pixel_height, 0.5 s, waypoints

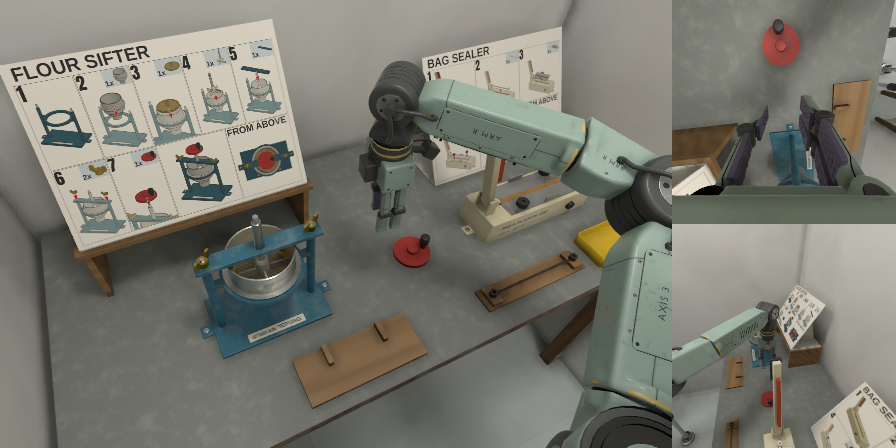R 111 593 541, 4 100 1, 32 0 -95, 40. Base. Camera 756, 3 76 65, 100 -4 0

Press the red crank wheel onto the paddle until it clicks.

R416228076501523497500 B500500500
